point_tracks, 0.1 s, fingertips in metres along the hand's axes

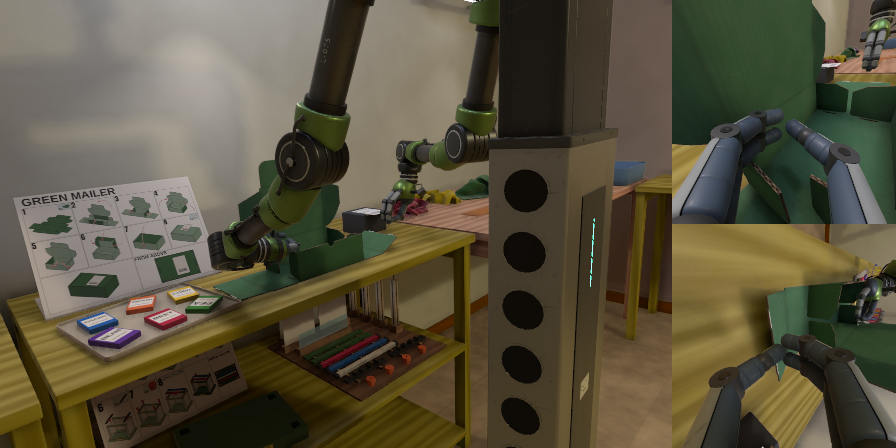R 167 -16 1401, -51 79 -34, -55 -60 -58, 0, tips 0 -7 143, 12 5 145, -12 5 145. L -139 46 1196, 18 -13 97, 97 21 -16, 2, tips 0 10 145, 12 -9 147, -12 -9 146. Base. Camera 373, -7 -98 -21
0: (404.7, 189.3, 1.441)
1: (389.0, 220.0, 1.407)
2: (386.0, 216.2, 1.395)
3 thumb: (0.000, -0.007, 0.143)
4 index: (0.012, 0.005, 0.145)
5 middle: (-0.012, 0.005, 0.145)
10: (269.4, 247.8, 1.079)
11: (287.8, 240.7, 1.194)
12: (280.1, 239.0, 1.198)
13 thumb: (0.000, 0.010, 0.145)
14 index: (0.012, -0.009, 0.147)
15 middle: (-0.012, -0.009, 0.146)
base: (0.000, 0.000, 0.000)

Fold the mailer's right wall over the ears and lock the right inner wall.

0: (404.2, 189.7, 1.444)
1: (388.7, 220.6, 1.410)
2: (385.4, 216.4, 1.397)
3 thumb: (0.000, -0.010, 0.146)
4 index: (0.012, 0.009, 0.147)
5 middle: (-0.012, 0.009, 0.147)
10: (271.4, 252.7, 1.080)
11: (289.5, 243.5, 1.194)
12: (281.6, 241.6, 1.198)
13 thumb: (0.000, 0.011, 0.145)
15 middle: (-0.012, -0.007, 0.147)
